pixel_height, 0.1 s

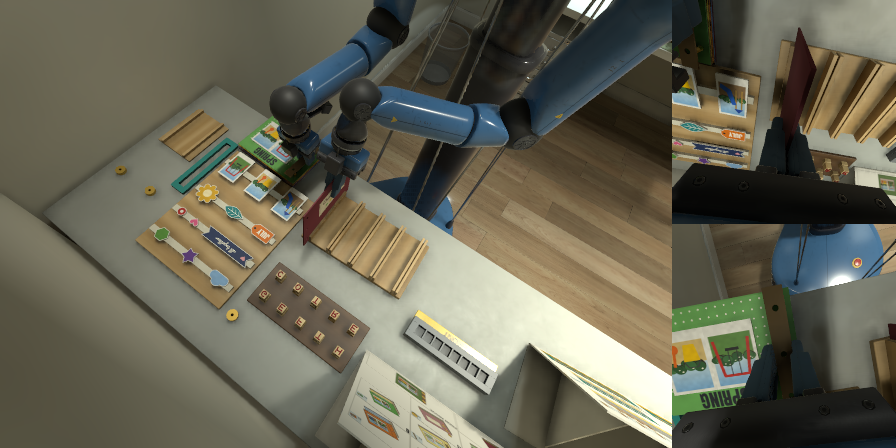R -23 738 577, 15 97 19, 79 0 -61, 21. L 45 662 429, -15 96 -23, 83 0 -55, 7. Base. Camera 788, 7 89 46, 100 -8 0

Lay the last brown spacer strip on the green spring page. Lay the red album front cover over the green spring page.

R306157049500500500479 L332188126500500499494 B500500500
